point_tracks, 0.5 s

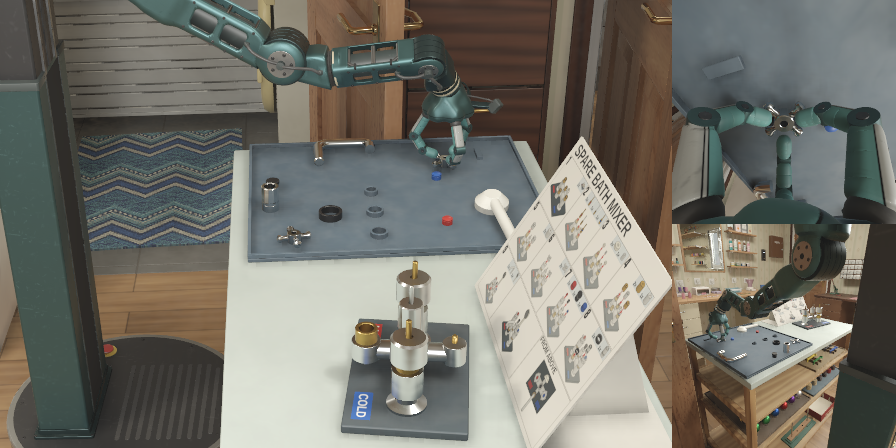R 216 -128 2162, 0 88 48, -67 36 -65, 30, tips 0 -24 137, 20 12 137, -20 12 136. Base. Camera 956, -1 -88 -48
0: (447.2, 101.3, 2.104)
1: (452.2, 153.8, 2.178)
2: (436.7, 162.0, 2.146)
3: (0.000, -0.024, 0.137)
4: (0.020, 0.012, 0.137)
5: (-0.020, 0.012, 0.136)
base: (0.000, 0.000, 0.000)

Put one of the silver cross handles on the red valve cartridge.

0: (447.5, 101.8, 2.105)
1: (451.0, 155.2, 2.175)
2: (438.6, 161.7, 2.149)
3: (0.000, -0.019, 0.137)
4: (0.016, 0.009, 0.137)
5: (-0.016, 0.009, 0.136)
